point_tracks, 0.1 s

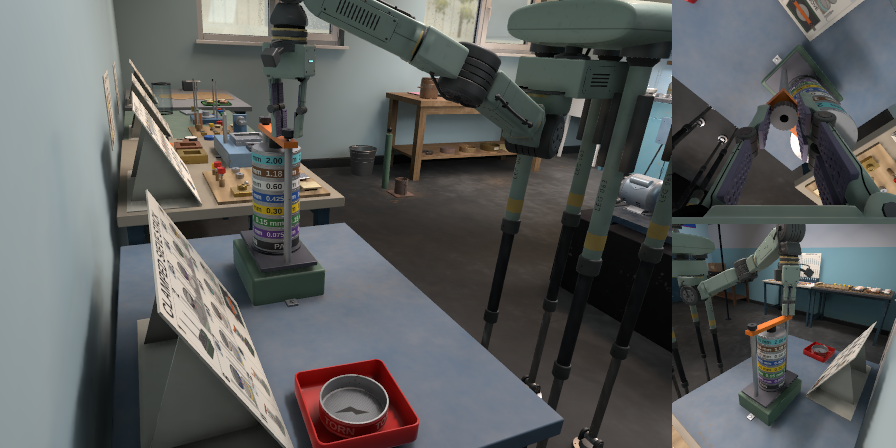R -90 -184 884, -4 93 37, -93 -17 32, 27. Base. Camera 525, 5 -93 -37
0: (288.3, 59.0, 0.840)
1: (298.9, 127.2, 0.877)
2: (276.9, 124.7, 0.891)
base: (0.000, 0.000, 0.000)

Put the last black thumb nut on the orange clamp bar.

0: (288.1, 59.6, 0.840)
1: (294.4, 128.4, 0.868)
2: (281.1, 124.7, 0.899)
